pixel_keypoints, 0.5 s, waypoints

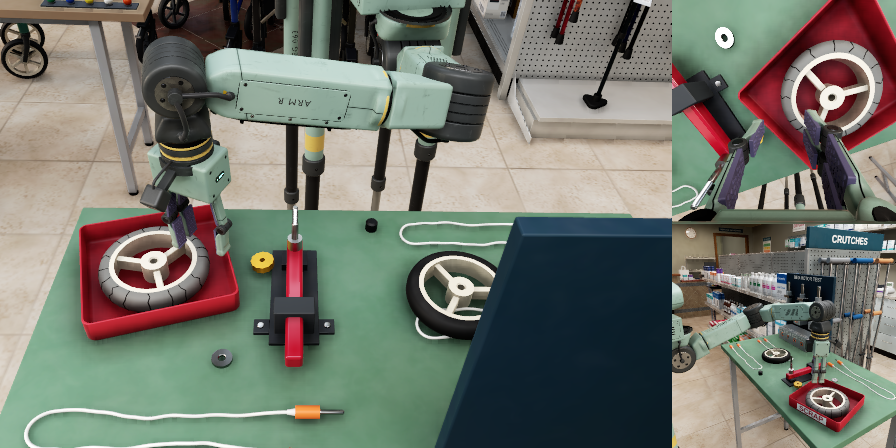R -184 16 821, -3 72 69, -92 -30 27, 49. Camera 670, 6 -73 -68

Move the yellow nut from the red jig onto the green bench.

R391402526413527506403480541
